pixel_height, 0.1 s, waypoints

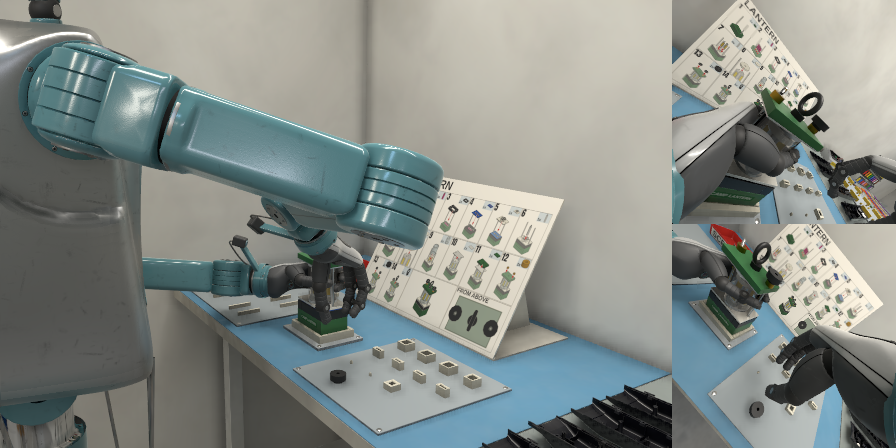R 6 354 986, 0 100 0, 72 0 69, 35, tips 15 22 125, 24 72 125, 6 72 126. L -5 354 1124, 60 1 -80, -80 2 -60, 8, tips 21 -37 122, 24 -66 124, 7 -54 122. Base. Camera 455, 0 21 98, 100 -1 0

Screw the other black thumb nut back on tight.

R337349051500486500499t500500500i500499500m500499499 L330290091498501502492t499476490i498511498m498511495 B499500500
